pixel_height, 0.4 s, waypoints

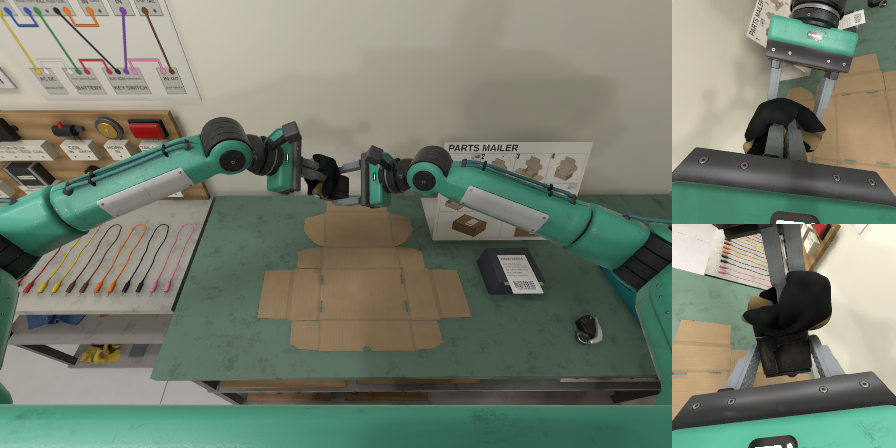R 7 448 483, -80 51 33, 1 -54 84, 63. L -30 403 476, 72 59 37, 0 53 -85, 3. Base. Head 0 50. Camera 739, 0 77 64, 100 0 0

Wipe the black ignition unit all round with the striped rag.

R337185293501499501490 L322174330500500500499 B500500500
